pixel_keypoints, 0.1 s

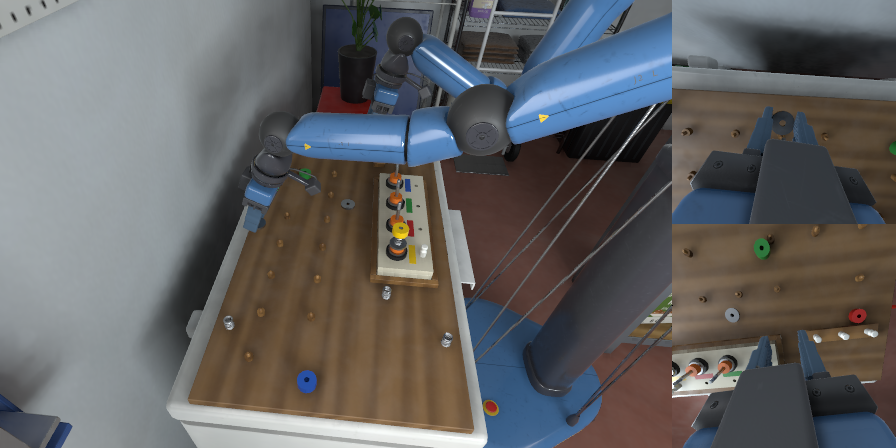R 85 -234 970, -26 70 67, 3 -68 73, 39. L -170 -12 823, -35 63 69, 21 -67 71, 32. Base. Camera 654, 2 -73 -69

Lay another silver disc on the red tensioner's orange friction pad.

R550289500 L431428499423479497415501502
